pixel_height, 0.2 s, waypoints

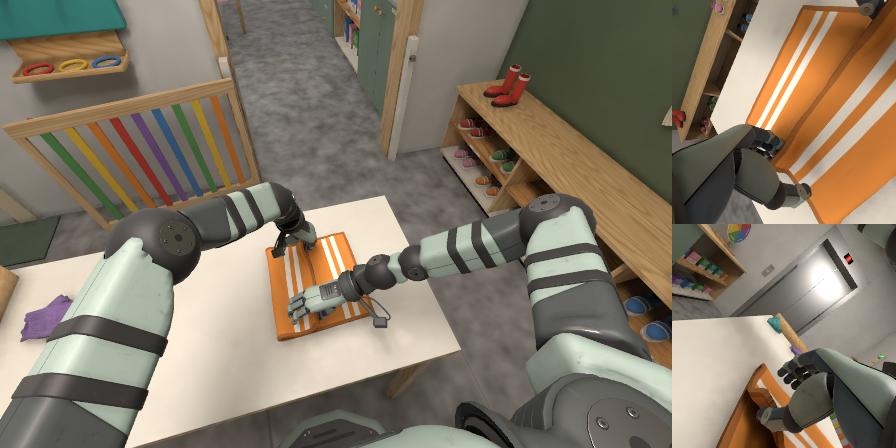R -64 651 243, -43 90 -10, -87 -44 -21, 45, tips 13 11 104, 18 68 105, 3 68 105, -10 68 102. L -107 652 427, -46 89 6, -86 -42 -28, 45, tips 13 -11 104, 18 -68 105, 3 -68 105, -11 -68 102. Base. Head -15 52. Camera 692, 0 79 61, 100 0 0

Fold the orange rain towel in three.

R307313062504500484499t500500500i500500500m500500500r500500500 L295242061498502483499t500501500i500501500m500500500r500500500 B500500500
